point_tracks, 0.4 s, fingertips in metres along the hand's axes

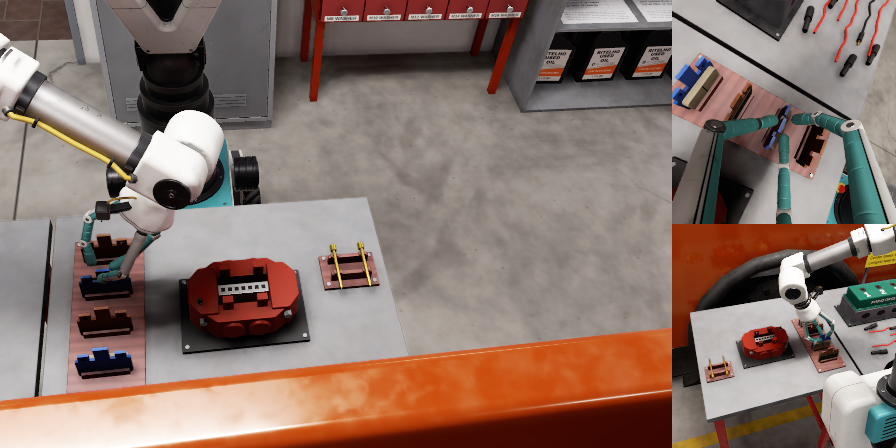R -360 68 1137, -58 58 57, -17 -77 61, 23, tips 0 -16 200, 16 9 199, -16 9 199. Camera 1027, 10 -64 -77
0: (135.3, 221.5, 1.069)
1: (102.3, 278.3, 1.124)
2: (102.9, 255.8, 1.151)
3 thumb: (0.000, -0.016, 0.200)
4 index: (0.016, 0.009, 0.199)
5 middle: (-0.016, 0.009, 0.199)

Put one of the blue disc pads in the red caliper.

0: (136.1, 224.9, 1.075)
1: (103.5, 277.5, 1.134)
2: (103.9, 262.6, 1.152)
3 thumb: (0.000, -0.008, 0.200)
4 index: (0.010, 0.006, 0.199)
5 middle: (-0.010, 0.006, 0.199)
